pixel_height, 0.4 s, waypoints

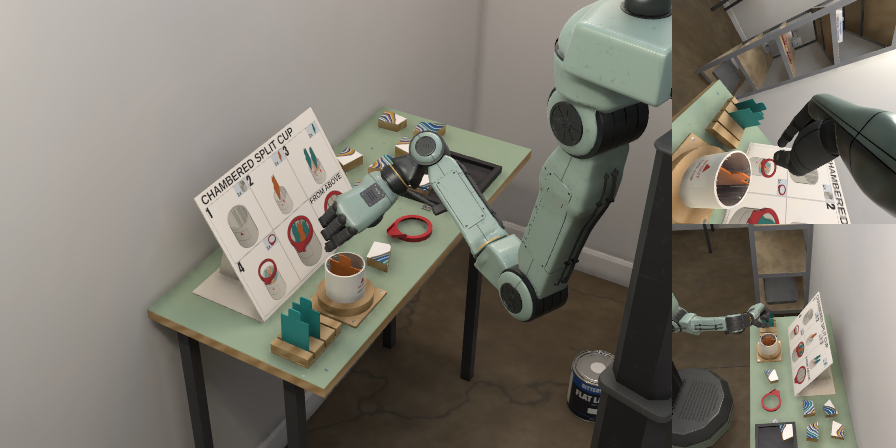R -28 1206 1565, -54 81 22, -61 -20 -77, 0, tips 19 43 148, 22 70 150, 8 52 87, -13 49 77. Camera 1390, -1 60 80, 100 2 0

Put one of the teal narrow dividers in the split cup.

R312275156499500501503t500497501i500503501m500501502r500499503
